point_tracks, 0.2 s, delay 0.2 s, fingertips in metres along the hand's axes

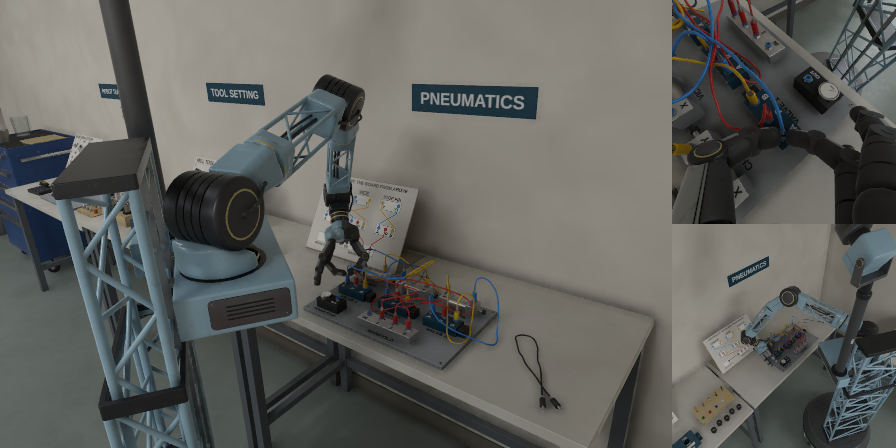R 35 159 1575, 12 93 -34, -99 10 -7, 4, tips 0 -16 159, 30 95 176, 0 12 161, -30 95 176. Camera 795, -6 -93 -37
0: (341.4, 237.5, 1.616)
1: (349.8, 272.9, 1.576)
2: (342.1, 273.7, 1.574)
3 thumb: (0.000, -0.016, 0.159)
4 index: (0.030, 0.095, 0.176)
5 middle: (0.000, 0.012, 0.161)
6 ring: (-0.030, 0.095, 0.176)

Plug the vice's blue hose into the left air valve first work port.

0: (341.9, 236.5, 1.617)
1: (352.5, 271.6, 1.577)
2: (340.4, 272.9, 1.575)
3 thumb: (0.000, -0.022, 0.158)
4 index: (0.030, 0.121, 0.160)
5 middle: (0.000, 0.021, 0.160)
6 ring: (-0.030, 0.123, 0.158)
